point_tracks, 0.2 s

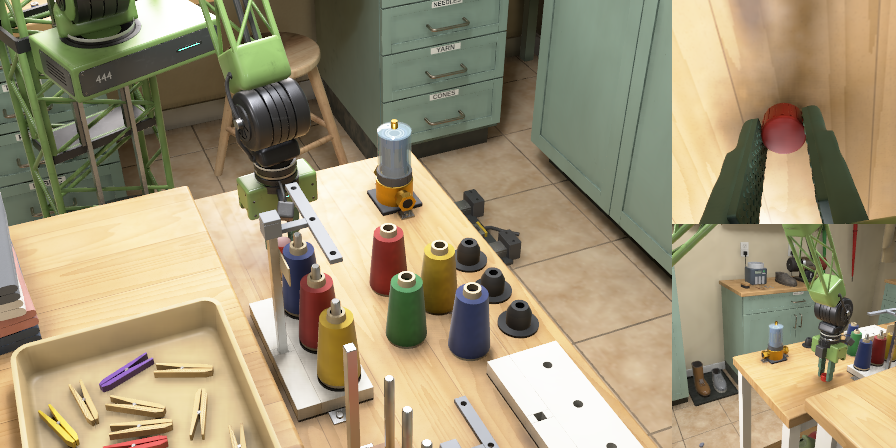R -83 39 1494, 4 80 59, -89 29 -34, 27. Base. Camera 930, -4 -80 -60
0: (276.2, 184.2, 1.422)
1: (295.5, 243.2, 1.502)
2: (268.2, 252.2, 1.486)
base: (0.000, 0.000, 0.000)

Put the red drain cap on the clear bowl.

0: (274.2, 158.4, 1.396)
1: (286.1, 221.9, 1.472)
2: (274.1, 226.6, 1.464)
